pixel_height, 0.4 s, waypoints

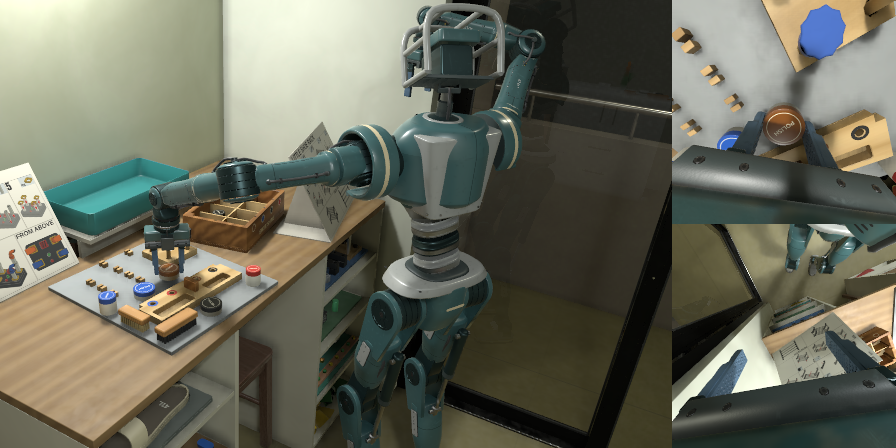R 277 397 1811, -1 100 0, -61 0 -79, 110. L -384 819 1381, 0 100 0, 96 0 27, 52. Base. Camera 869, 3 43 90, 100 -7 0

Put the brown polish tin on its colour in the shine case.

R417089472 L181239110500500500490 B500500500
